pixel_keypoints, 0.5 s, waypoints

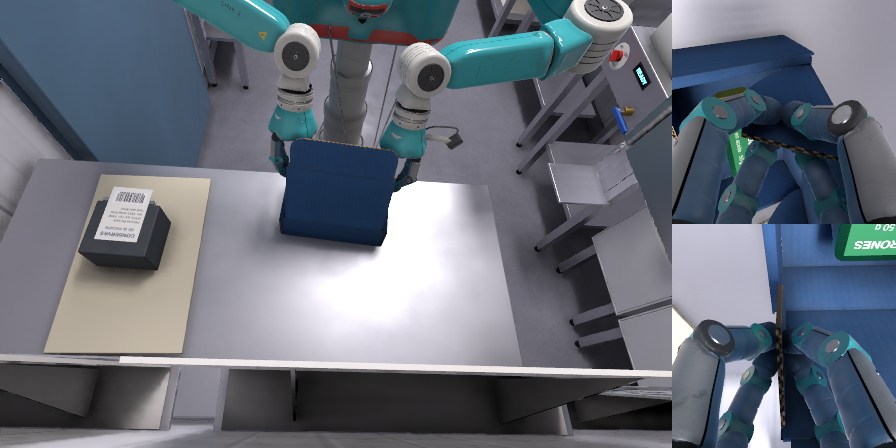R -86 -103 716, -13 78 62, 64 54 -54, 4, tips 0 -11 122, 5 0 123, 0 7 121, -9 0 123. L 107 -75 722, -14 77 62, 65 54 -53, 0, tips 0 8 122, 11 0 122, 0 -5 123, -7 0 121. Base. Camera 1649, 8 -45 -89

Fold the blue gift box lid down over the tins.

R468327604457417549462421549t500518489i470500475m500476481r529500476 L559349603552442550544437549t500481486i477500484m500528476r525500480
